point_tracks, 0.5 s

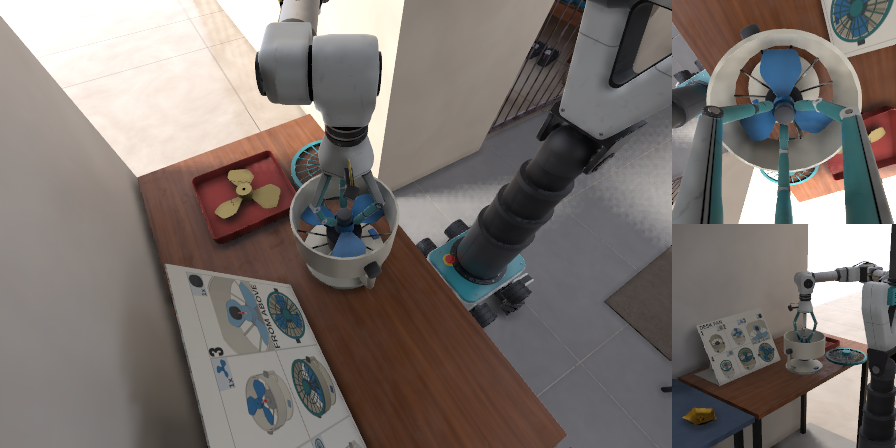R 17 -18 602, 1 54 84, -90 -36 24, 37, tips 0 -26 199, 22 12 199, -22 12 199. Camera 1414, -2 -54 -84
0: (344.4, 172.2, 0.501)
1: (357.0, 218.9, 0.595)
2: (330.4, 208.4, 0.609)
3: (0.000, -0.026, 0.199)
4: (0.022, 0.012, 0.199)
5: (-0.022, 0.012, 0.199)

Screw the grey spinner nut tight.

0: (344.3, 172.2, 0.500)
1: (358.2, 215.8, 0.598)
2: (329.1, 211.6, 0.605)
3: (0.000, -0.025, 0.199)
5: (-0.021, 0.012, 0.199)
